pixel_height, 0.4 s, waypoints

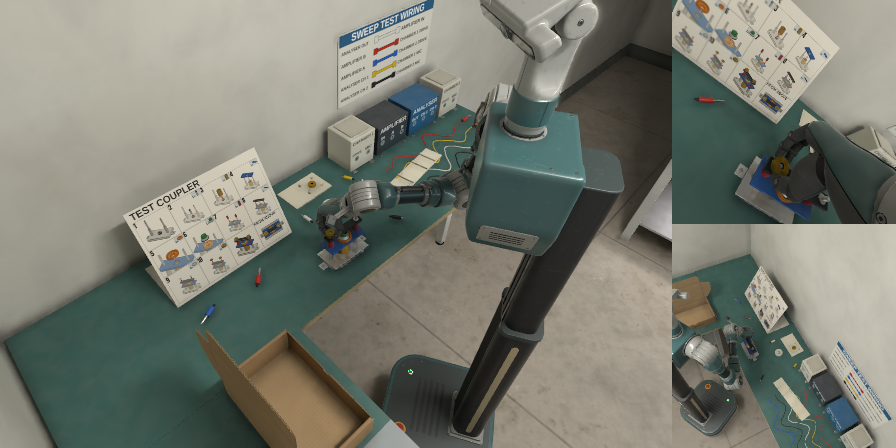R -13 980 899, -1 100 -2, -71 0 71, 20, tips 16 28 124, 24 64 125, 6 63 125, -10 42 56, -22 42 51. Base. Camera 1113, 0 72 69, 100 0 0

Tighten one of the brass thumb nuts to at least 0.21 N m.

R329231133501575498485t503522493i499492497m500491497r500500500l501499501 B500500500
